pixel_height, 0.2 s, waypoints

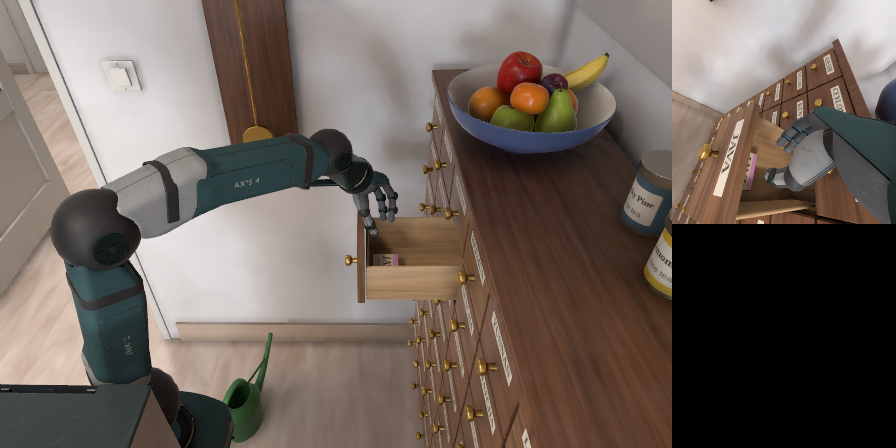R 61 614 744, 22 96 -16, 50 3 87, 37, tips 15 21 124, 22 72 126, 4 72 125. Camera 752, -3 64 77, 100 4 0

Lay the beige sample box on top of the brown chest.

R396232115507525512501t501499500i500500500m501501499
